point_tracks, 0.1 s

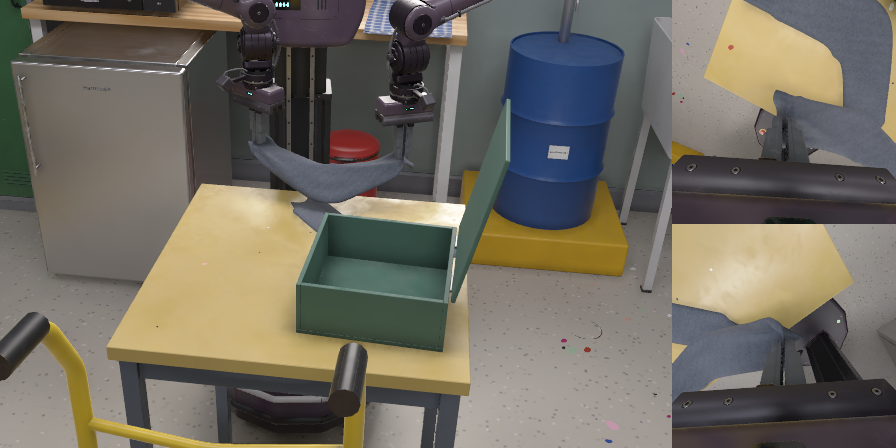R -166 -187 1771, -2 86 51, -77 -34 54, 2. L 137 -150 1722, -3 87 50, -95 13 -29, 4. Base. Camera 862, 3 -87 -50
0: (256.7, 83.2, 1.710)
1: (261.8, 137.5, 1.765)
2: (254.3, 134.6, 1.777)
10: (404.6, 97.2, 1.662)
11: (395.2, 151.9, 1.718)
12: (405.8, 150.7, 1.725)
base: (0.000, 0.000, 0.000)

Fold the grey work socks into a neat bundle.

0: (256.4, 83.3, 1.710)
1: (261.2, 137.5, 1.766)
2: (254.5, 134.8, 1.777)
10: (404.4, 97.2, 1.662)
11: (395.9, 151.8, 1.719)
12: (404.7, 150.8, 1.724)
base: (0.016, 0.054, -0.078)
